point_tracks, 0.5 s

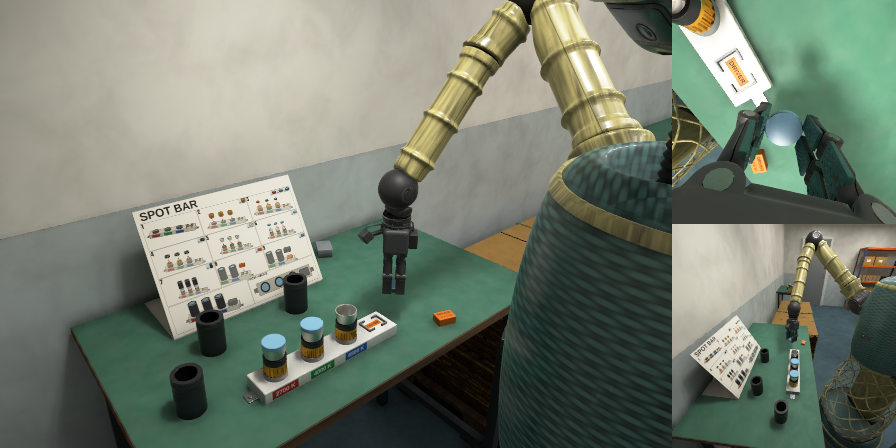R 136 134 1170, 1 91 42, 11 -42 90, 44. Base. Camera 1496, 0 -91 -41
0: (394.8, 234.0, 1.120)
1: (392.5, 287.0, 1.142)
2: (392.5, 272.8, 1.199)
base: (0.000, 0.000, 0.000)

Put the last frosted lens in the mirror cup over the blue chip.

0: (363.5, 224.2, 1.025)
1: (361.5, 281.5, 1.049)
2: (363.0, 267.8, 1.101)
